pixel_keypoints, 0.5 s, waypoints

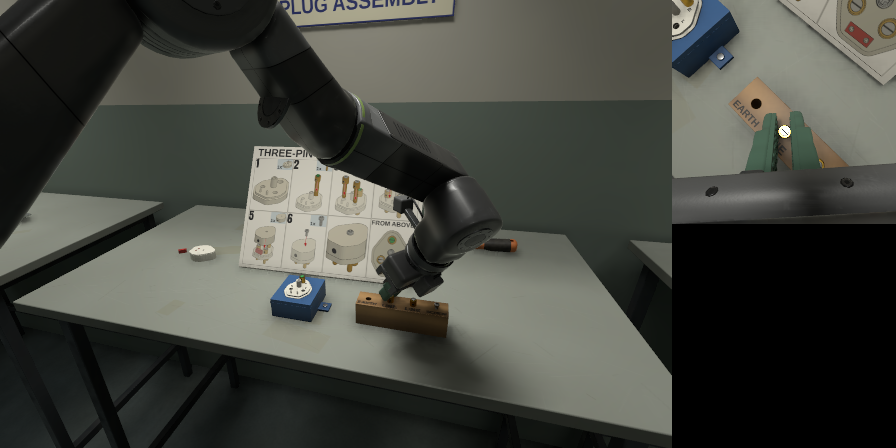R 97 120 614, -30 58 76, 84 -23 50, 10. Base. Camera 417, -3 -92 -39

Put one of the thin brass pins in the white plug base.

R571498472535561480544555472 B500500500
